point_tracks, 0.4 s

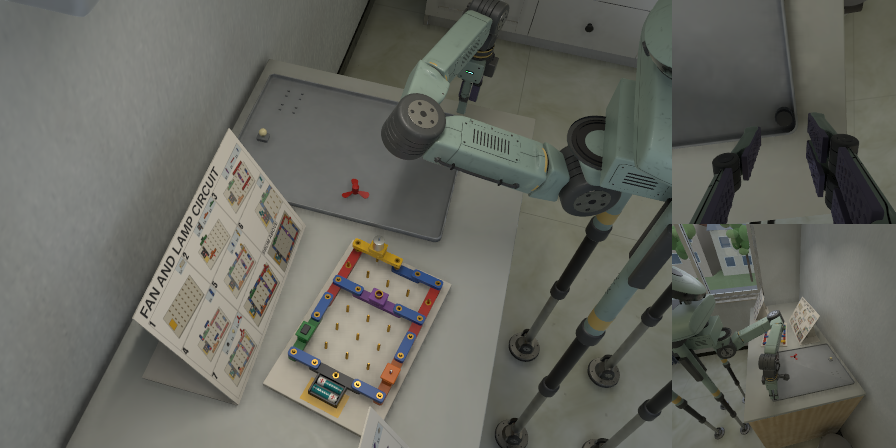R 306 -294 1616, -3 58 82, 41 -74 53, 41. Base. Camera 1227, 3 -58 -82
0: (474.6, 59.6, 1.518)
1: (460.5, 107.1, 1.600)
2: (468.5, 90.6, 1.633)
base: (0.000, 0.000, 0.000)

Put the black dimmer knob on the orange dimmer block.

0: (471.2, 72.1, 1.548)
1: (457.8, 117.4, 1.631)
2: (465.2, 102.1, 1.661)
